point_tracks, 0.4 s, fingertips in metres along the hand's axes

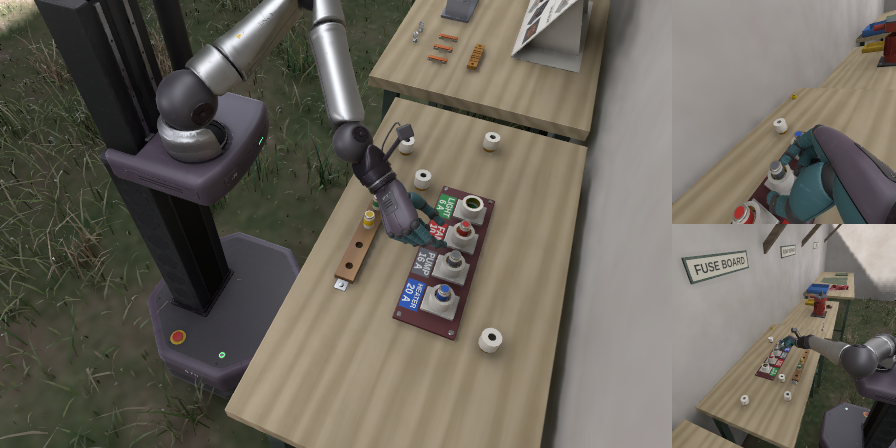R 198 15 940, 80 41 44, -7 79 -61, 23, tips 15 20 124, 15 73 125, 6 43 73, -10 40 65, -22 39 58. Base. Camera 848, 0 -61 -79
0: (391.9, 203.9, 0.886)
1: (438.3, 222.1, 0.953)
2: (439.6, 240.0, 0.927)
3 thumb: (0.015, 0.020, 0.124)
4 index: (0.015, 0.073, 0.125)
5 middle: (0.006, 0.043, 0.073)
6 ring: (-0.010, 0.040, 0.065)
7 little: (-0.022, 0.039, 0.058)
base: (0.000, 0.000, 0.000)

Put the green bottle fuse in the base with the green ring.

0: (354.1, 154.7, 0.954)
1: (401.2, 187.3, 0.998)
2: (393.7, 202.1, 0.974)
5 middle: (0.006, 0.043, 0.075)
7 little: (-0.021, 0.039, 0.059)
